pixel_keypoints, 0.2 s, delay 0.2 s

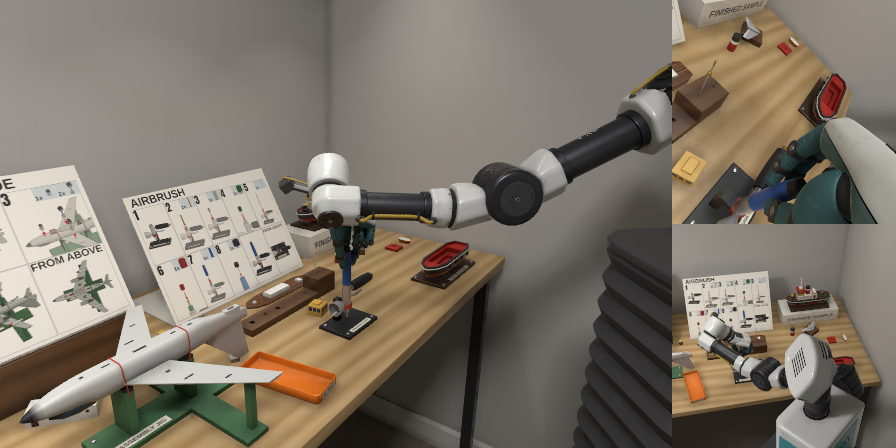R 21 74 1013, 0 95 31, 45 -27 85, 9, tips 15 33 124, 24 55 125, 6 58 125, -10 40 62, -21 40 56. Base. Camera 538, 0 -95 -31

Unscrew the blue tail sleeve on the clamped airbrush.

R510469500511555503508549497t500515495i497494497m500492496r500501495l500501497
